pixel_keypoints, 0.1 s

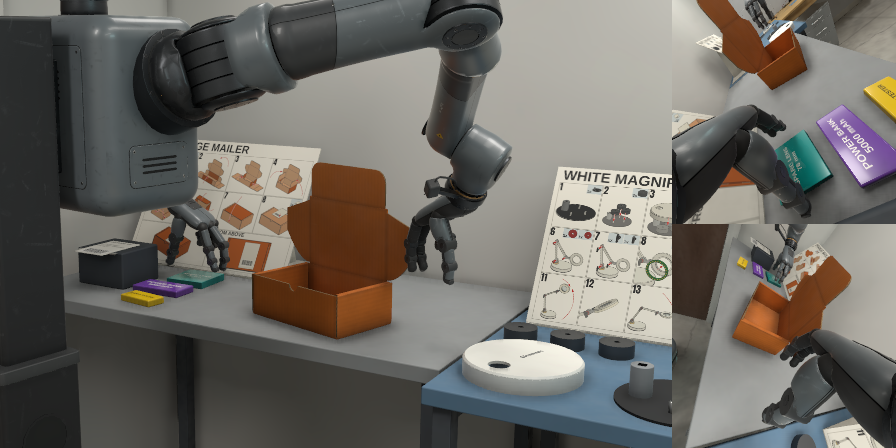R 156 72 1551, 0 98 20, -46 -18 87, 73, tips 17 2 123, 28 91 125, 6 92 125, -13 40 67. L -290 77 1971, 0 98 18, -90 -8 43, 96, tips 17 13 122, 29 -104 124, 6 -107 125, -13 -41 66. Base. Camera 494, 1 -98 -19

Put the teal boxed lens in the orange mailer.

R596456500610575501580557499t500500500i500500500m500500500r500500500 L357483502336565502383574502t500499501i501498499m500501500r500500500 B500500500
